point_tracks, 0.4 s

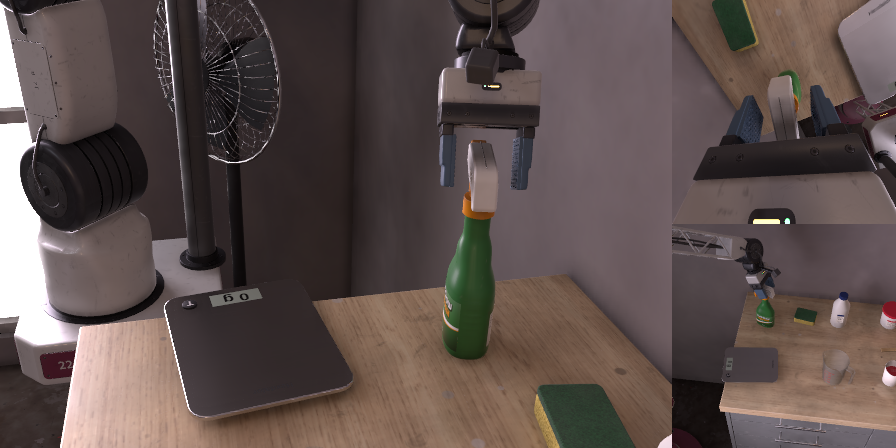R 149 -48 736, -4 100 6, -100 -5 7, 60. Camera 498, 1 -89 -46
0: (488.9, 55.4, 0.729)
1: (522.6, 177.2, 0.733)
2: (442.4, 173.8, 0.739)

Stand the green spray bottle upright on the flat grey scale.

0: (488.0, 55.3, 0.729)
1: (518.2, 177.0, 0.733)
2: (445.1, 173.9, 0.739)
